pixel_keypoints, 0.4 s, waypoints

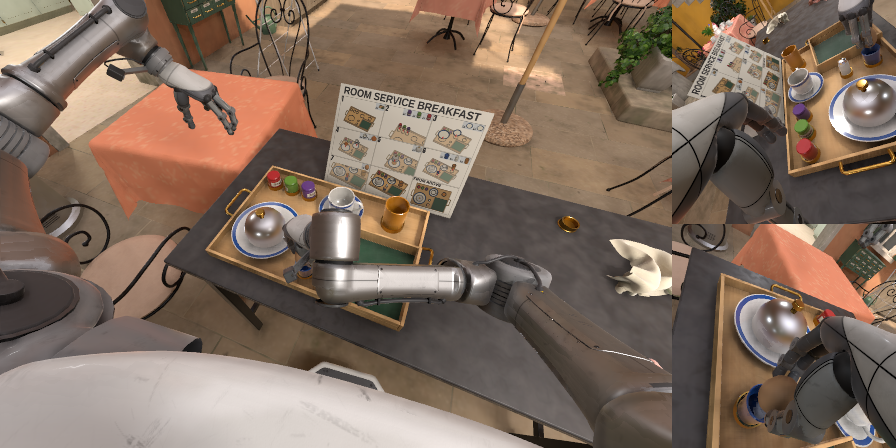R -78 72 609, 0 58 82, -59 -66 46, 34, tips 14 23 134, 26 73 136, 7 73 135, -11 47 60. L -331 -257 681, 0 58 81, -100 -7 5, 95, tips 10 5 134, 26 -106 136, 6 -107 135, -11 -44 71. Base. Head 14 54. Camera 1458, 0 -58 -82

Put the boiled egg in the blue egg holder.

R460503510470555514462537503t498508498i499496499m500497499r500500501 L353283500354352499394355500t500500500i500499500m500500500r500500500 B500500500
